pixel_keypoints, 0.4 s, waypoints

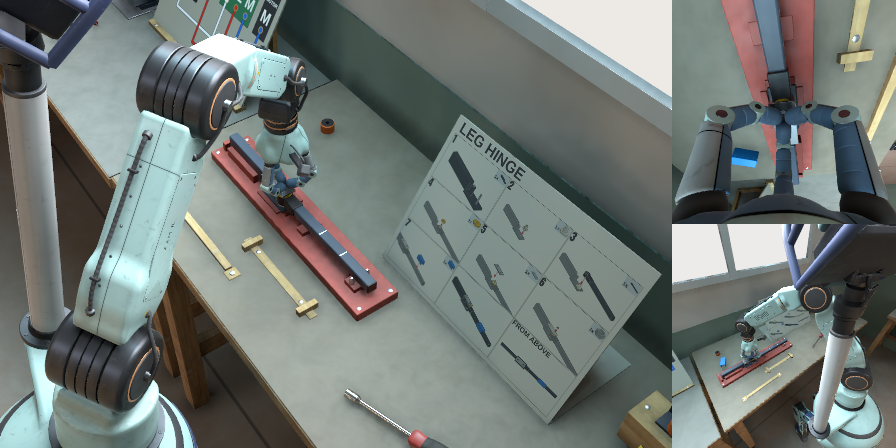R -97 -70 1547, -1 68 73, -100 -4 2, 4, tips 0 -11 132, 9 5 133, -8 4 133. Base. Camera 1996, 1 -68 -74

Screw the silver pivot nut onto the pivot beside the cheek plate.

R444372500450448497444440503t500505496i492496494m507496495 B500500500
